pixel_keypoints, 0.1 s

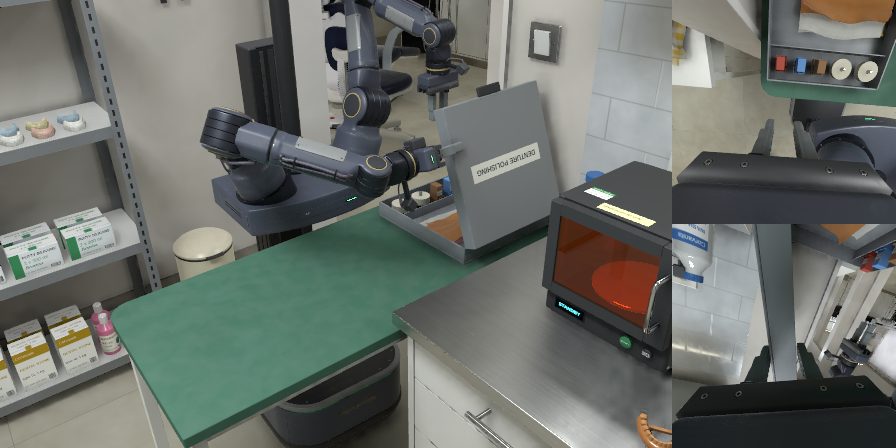R 253 -168 1375, 80 -32 50, -53 -1 85, 37. L 285 -306 1739, 7 88 48, -83 32 -47, 27. Base. Camera 804, -6 -87 -48

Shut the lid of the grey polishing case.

R572408501621384501604388501
